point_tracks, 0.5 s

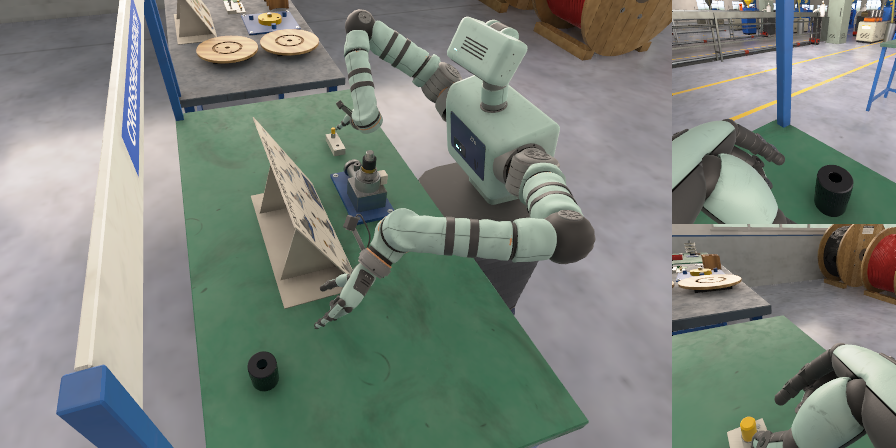R 17 -332 1398, -63 26 73, 46 -63 63, 16, tips 12 19 104, 13 60 106, 5 36 62. L -26 155 796, -71 44 56, 10 -72 69, 48, tips 13 2 105, 13 -80 106, 6 -37 62. Base. Camera 849, 1 -70 -71
0: (364.6, 106.9, 1.311)
1: (337.5, 126.1, 1.387)
2: (342.4, 120.9, 1.410)
3: (0.012, 0.019, 0.104)
4: (0.013, 0.060, 0.106)
5: (0.005, 0.036, 0.062)
10: (368.5, 281.9, 0.729)
11: (323.3, 289.7, 0.819)
12: (318.8, 320.1, 0.772)
13: (0.013, 0.002, 0.105)
14: (0.013, -0.080, 0.106)
15: (0.006, -0.037, 0.062)
base: (0.000, 0.000, 0.000)

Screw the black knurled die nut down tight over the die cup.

0: (364.5, 106.9, 1.311)
1: (337.4, 126.2, 1.387)
2: (342.4, 121.0, 1.410)
4: (0.013, 0.059, 0.106)
10: (323.4, 332.2, 0.747)
11: (280.7, 339.9, 0.829)
12: (278.6, 373.0, 0.781)
13: (0.013, 0.001, 0.105)
15: (0.006, -0.037, 0.061)
